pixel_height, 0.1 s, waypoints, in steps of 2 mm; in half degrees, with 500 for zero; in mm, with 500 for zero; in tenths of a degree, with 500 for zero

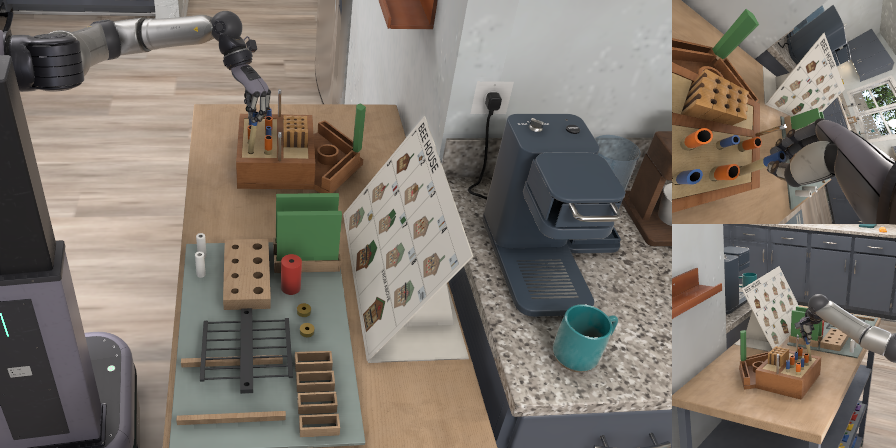R -128 911 1425, -9 98 -17, 76 -4 -65, 3, tips 12 31 104, 21 48 106, 5 45 105, -8 36 47. Base. Camera 1897, 4 65 76, 100 -6 0

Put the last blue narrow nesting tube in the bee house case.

R253117491505500495497t504511496i498490496m500499499r500500500 B500499500
